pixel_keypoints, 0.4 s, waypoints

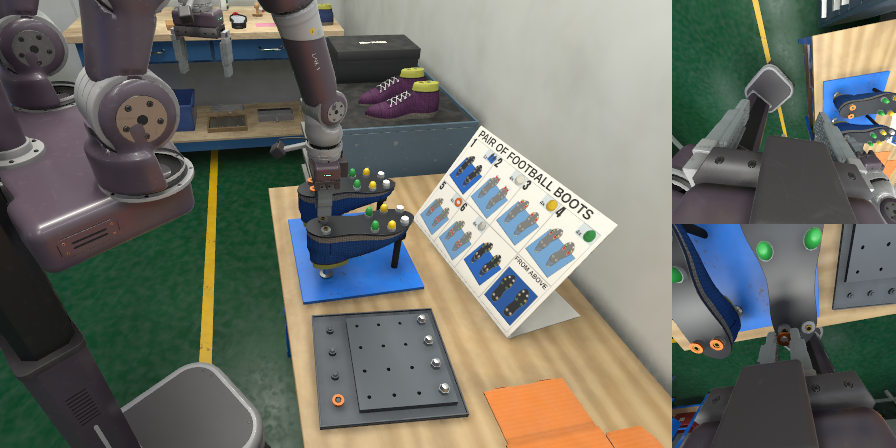R -27 -36 903, -3 78 62, 18 61 -77, 20. L -294 -352 974, -3 79 62, 99 12 -11, 94. Base. Camera 724, 3 -79 -62

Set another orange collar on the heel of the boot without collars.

R486408512485478503487486520 L361181500394270500346264500 B500500500
